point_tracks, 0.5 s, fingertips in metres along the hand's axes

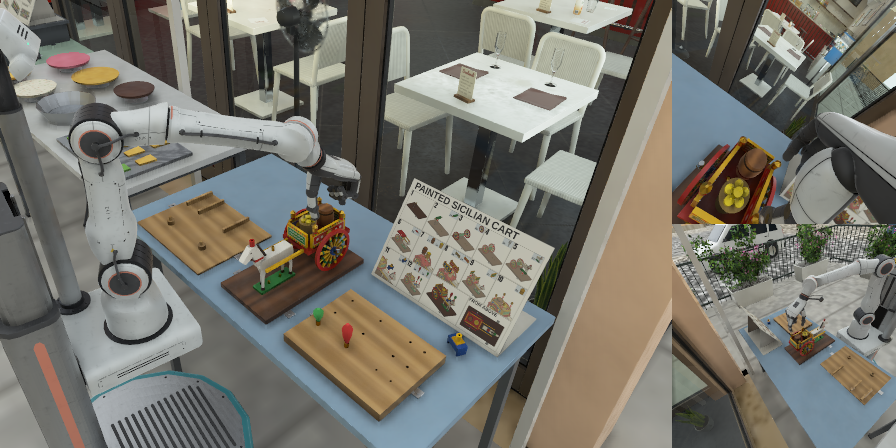R -18 -48 1507, -3 80 60, 71 -41 58, 52, tips 22 16 177, 21 117 178, 9 62 105, -14 57 94, -30 56 85. Base. Camera 1048, 3 -81 -59
0: (329.2, 166.5, 1.436)
1: (318.7, 210.4, 1.486)
2: (337.8, 200.0, 1.528)
3 thumb: (0.022, 0.016, 0.177)
4 index: (0.021, 0.117, 0.178)
5 middle: (0.009, 0.062, 0.105)
6 ring: (-0.014, 0.057, 0.094)
7 little: (-0.030, 0.056, 0.085)
base: (0.000, 0.000, 0.000)

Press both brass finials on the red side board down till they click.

0: (329.2, 168.9, 1.438)
1: (318.6, 212.7, 1.489)
2: (337.5, 202.3, 1.530)
3 thumb: (0.021, 0.016, 0.177)
7 little: (-0.030, 0.056, 0.084)
